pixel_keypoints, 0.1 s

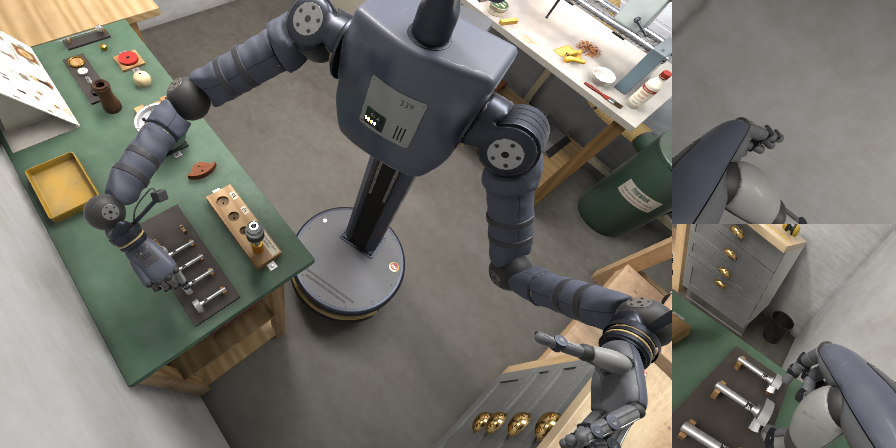R -378 126 869, 3 48 88, 68 63 -36, 33, tips 15 14 124, 15 80 125, 7 43 74, -10 40 66, -22 39 60. L 278 198 445, -99 -11 -12, 0 -76 66, 96, tips 15 12 123, 21 -106 124, 4 -106 125, -13 -107 122, -28 -104 102. Base. Camera 962, 12 -46 -88

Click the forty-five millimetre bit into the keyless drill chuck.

R316556505337570506346592509t500500500i500500500m500500500r500500500l500500500 L809745500706669500744817500 B500500500
